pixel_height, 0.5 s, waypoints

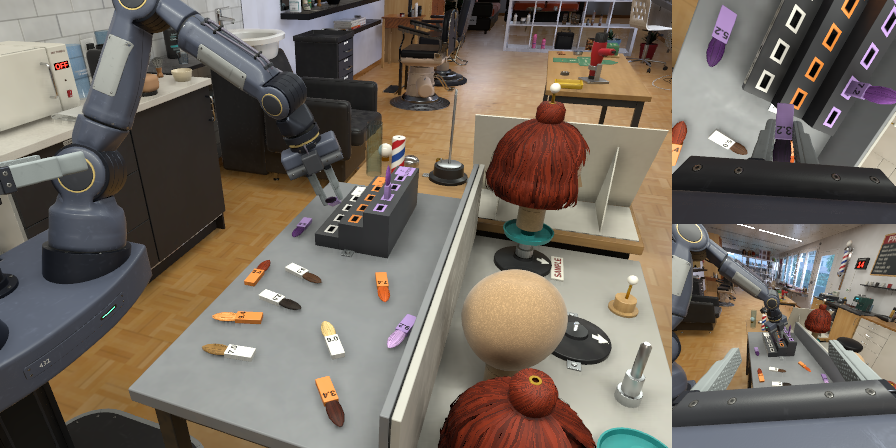R -327 201 525, 62 7 78, 77 -24 -59, 110. L -18 428 912, 37 93 5, 93 -37 6, 21. Base. Camera 559, -1 48 88, 100 2 0

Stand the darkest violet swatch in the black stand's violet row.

R049163358500500500500 L351162164448457484479 B500500500
